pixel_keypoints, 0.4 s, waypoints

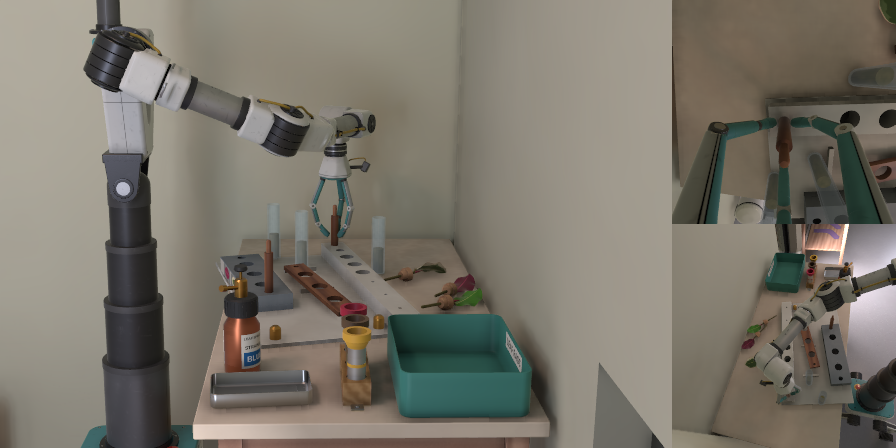R -3 20 2577, -1 97 24, -29 22 -93, 26, tips 0 -20 200, 16 9 200, -17 10 200. Base. Camera 705, 0 -97 -24

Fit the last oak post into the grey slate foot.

R498448501499514496496517505t500509500i492495500m507496500 B500500500
